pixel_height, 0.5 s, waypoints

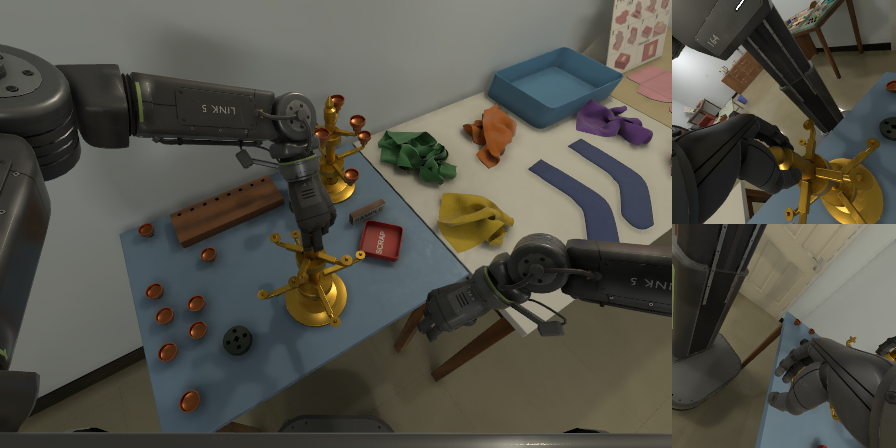R 181 548 166, 0 100 0, -97 0 -26, 20, tips 13 23 105, 20 56 105, 5 56 106, -8 34 55, -18 33 50. L -48 465 302, 0 100 0, -37 0 93, 21, tips 15 -21 104, 20 -54 105, 6 -56 105, -8 -34 48, -18 -34 44. Base. Head 0 54. Camera 731, 0 81 58, 100 0 0

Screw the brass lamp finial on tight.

R440329182500500500501t500500500i500500500m500500500r500500500l500500500 L309236266500500500507t500504500i500497500m500497500r500501500l500501500 B500500500 E501500
